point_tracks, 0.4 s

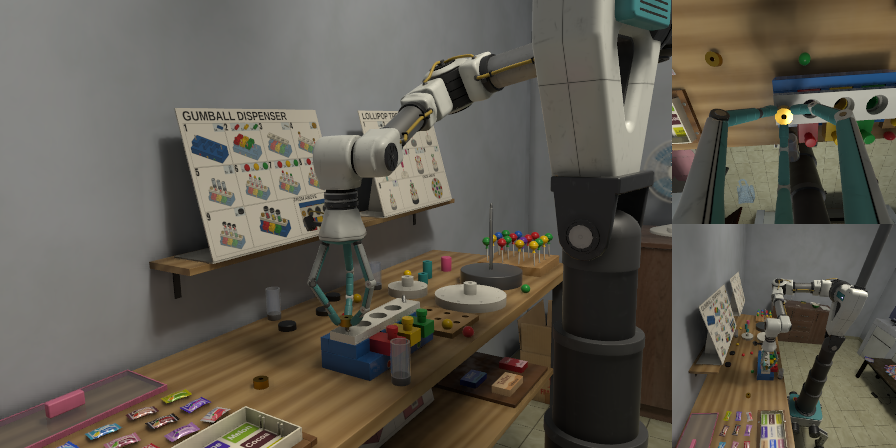R 19 171 1019, 5 99 16, 94 -10 32, 22, tips 0 -18 198, 16 8 198, -15 8 198. Base. Camera 1235, -4 -99 -16
0: (342.6, 252.6, 1.000)
1: (334.7, 318.6, 1.012)
2: (356.3, 315.1, 1.026)
3: (0.000, -0.018, 0.198)
4: (0.016, 0.008, 0.198)
5: (-0.015, 0.008, 0.198)
base: (0.000, 0.000, 0.000)

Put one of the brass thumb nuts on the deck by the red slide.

0: (342.5, 252.4, 1.000)
1: (339.1, 318.3, 1.011)
2: (351.6, 315.2, 1.026)
3: (0.000, -0.005, 0.194)
4: (-0.001, -0.001, 0.192)
5: (0.000, -0.002, 0.192)
